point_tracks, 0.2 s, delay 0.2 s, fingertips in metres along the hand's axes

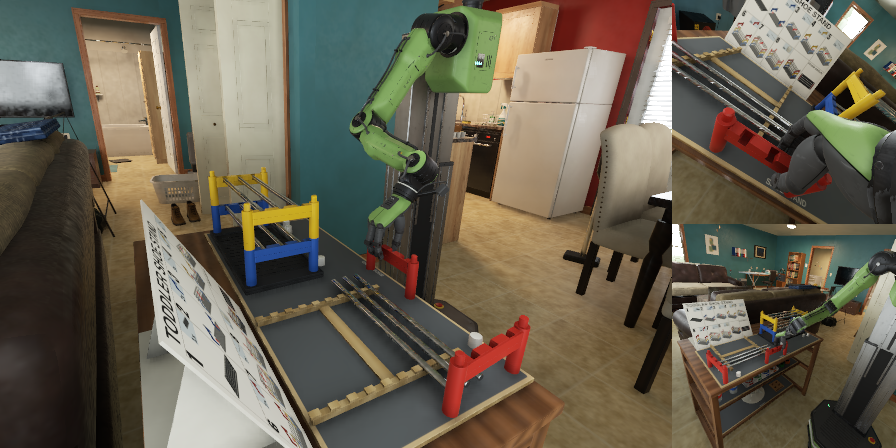R 124 67 871, 0 93 36, -87 17 -46, 29, tips 15 25 124, 24 69 126, 6 69 125, -10 40 66. Base. Camera 441, 3 -94 -34
0: (387.6, 204.0, 0.828)
1: (392.8, 248.1, 0.882)
2: (376.9, 252.3, 0.860)
3 thumb: (0.015, 0.025, 0.124)
4 index: (0.024, 0.069, 0.126)
5 middle: (0.006, 0.069, 0.125)
6 ring: (-0.010, 0.040, 0.066)
base: (0.000, 0.000, 0.000)

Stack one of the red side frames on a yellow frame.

0: (387.8, 203.9, 0.828)
1: (388.2, 249.2, 0.875)
2: (381.7, 250.9, 0.866)
3 thumb: (0.017, 0.042, 0.123)
4 index: (0.022, 0.059, 0.125)
5 middle: (0.003, 0.062, 0.126)
6 ring: (-0.010, 0.040, 0.065)
